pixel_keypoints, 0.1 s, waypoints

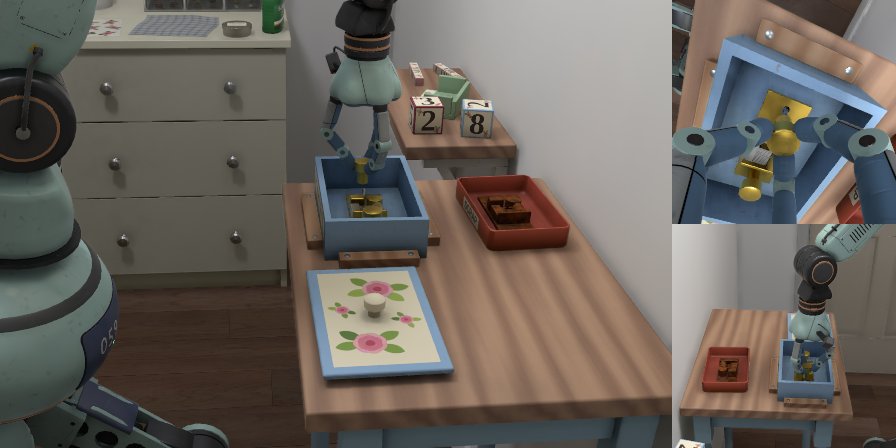R 38 -87 1172, -1 89 46, 100 3 -2, 19, tips 0 -18 145, 15 9 145, -15 9 146. Base. Camera 541, 2 -88 -47

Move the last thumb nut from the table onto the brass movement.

R530284502519409502536410502t500518490i477487485m524486484 B500500500
